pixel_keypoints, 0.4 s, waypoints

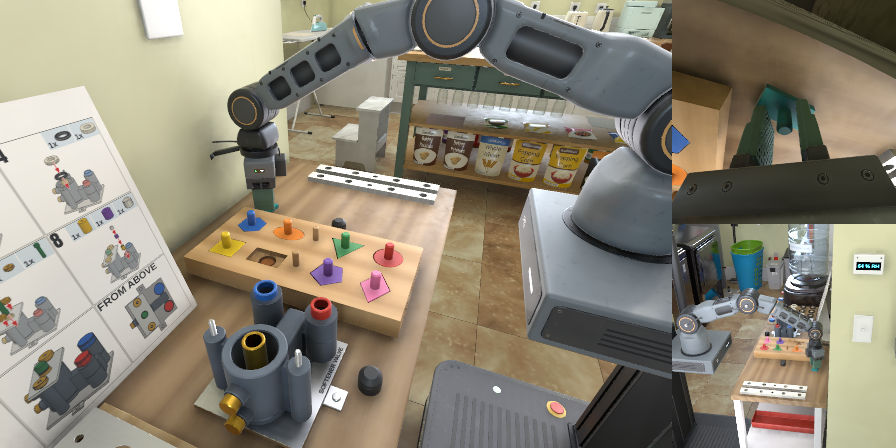R -145 -49 726, -2 84 55, -15 -55 83, 26. Base. Camera 380, 2 -84 -54

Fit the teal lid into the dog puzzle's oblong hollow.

R422378501428466515428459486 B500500500
